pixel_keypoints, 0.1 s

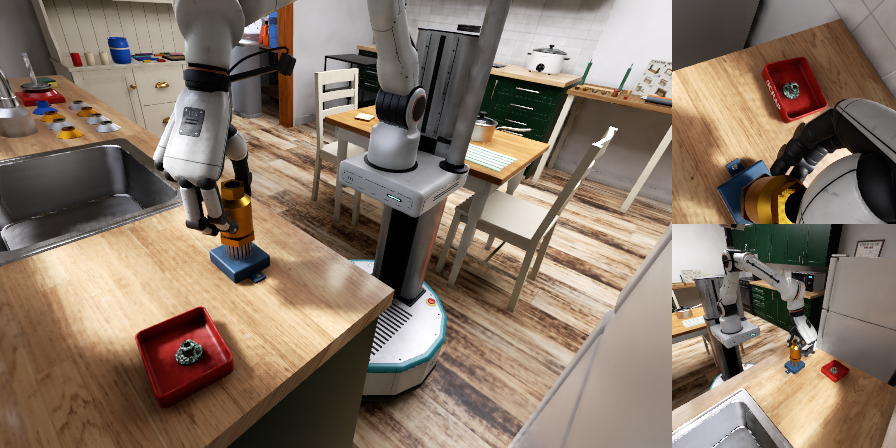R -178 -30 599, 6 59 81, -30 78 -55, 55, tips 21 28 177, 34 103 178, 9 105 178, -14 59 80, -31 60 73. Base. Camera 449, 7 -83 -55

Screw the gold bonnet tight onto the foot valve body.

R365393509409456487385490513t504536491i498484496m500482495r500500500l501500500 B500500500
